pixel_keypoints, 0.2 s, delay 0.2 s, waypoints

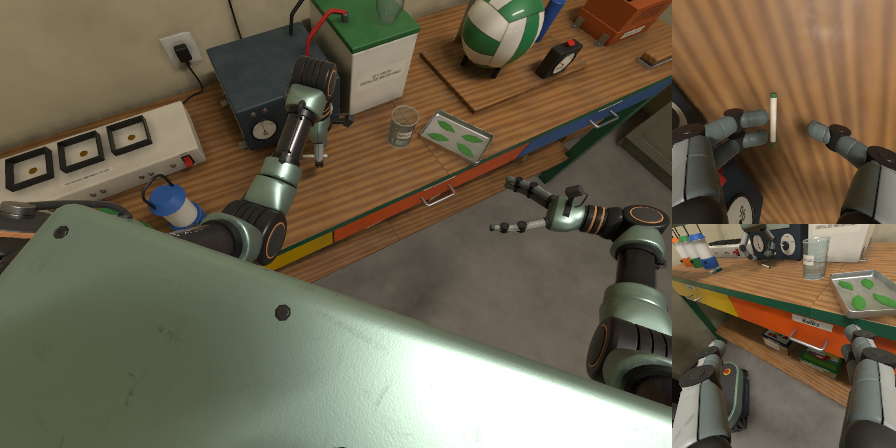R 406 -48 694, -82 -24 52, 49 -76 43, 126, tips 0 -75 146, 12 74 147, -12 74 147. L -42 -191 772, -1 38 93, 2 93 -38, 38, tips 0 31 131, 12 -23 131, -12 -24 131. Camera 660, 0 -42 -91

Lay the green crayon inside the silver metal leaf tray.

R728485500 L483341508485397512485377504t500489499i500504500m500504500
